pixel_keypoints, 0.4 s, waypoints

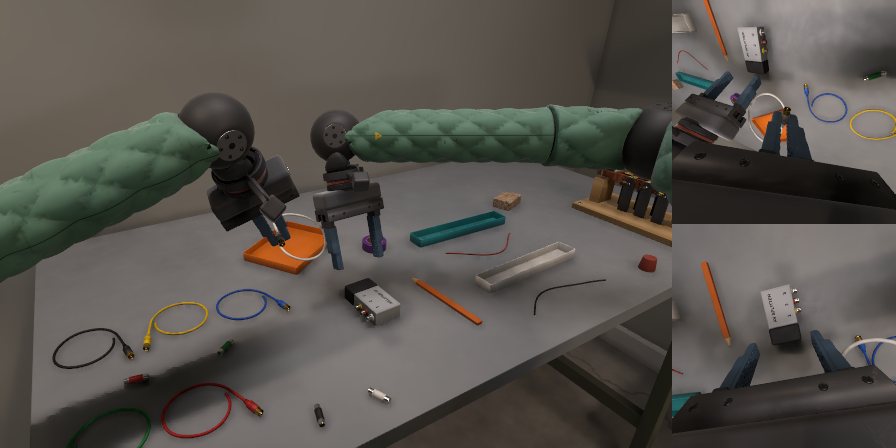R 38 56 806, 18 97 15, -86 23 -46, 72. L -89 15 703, 25 60 76, -90 44 -5, 10. Camera 1305, 0 -90 -44

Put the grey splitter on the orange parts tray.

R512499523544585523502608524 L410435500435518500447509500
